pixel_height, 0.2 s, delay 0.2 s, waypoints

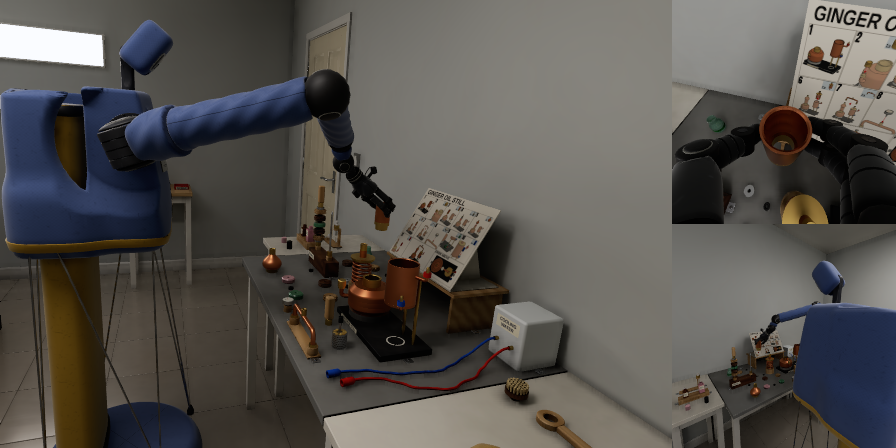R 203 333 1681, 63 68 38, 52 0 -86, 49, tips 0 -36 176, 15 34 177, -15 37 178. Base. Camera 656, 2 23 97, 100 -7 0

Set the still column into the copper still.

R382208323500499500486t500528491i500478494m500475494 B476405500
